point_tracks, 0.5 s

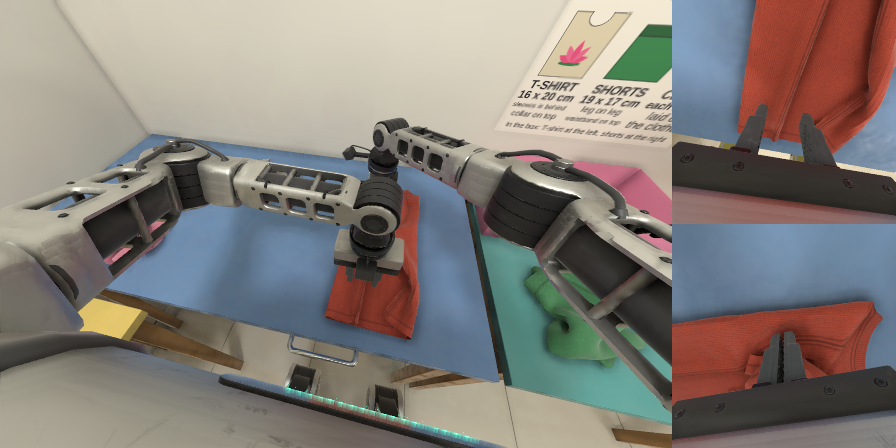R 96 -60 633, -9 60 80, 21 -77 60, 3. L 54 110 458, -1 64 77, 98 16 -13, 39. Base. Head 12 52. Camera 1277, 0 -62 -79
0: (379.6, 168.0, 0.537)
1: (368.6, 204.7, 0.626)
2: (369.6, 198.8, 0.640)
10: (368.7, 243.3, 0.366)
11: (375.8, 279.4, 0.455)
12: (347.3, 273.9, 0.462)
base: (0.000, 0.000, 0.000)
head: (0.208, 0.907)

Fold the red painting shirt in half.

0: (379.7, 167.9, 0.537)
1: (368.6, 204.9, 0.625)
2: (369.7, 198.4, 0.641)
10: (403.9, 284.3, 0.351)
11: (404.0, 316.5, 0.436)
12: (373.8, 310.1, 0.443)
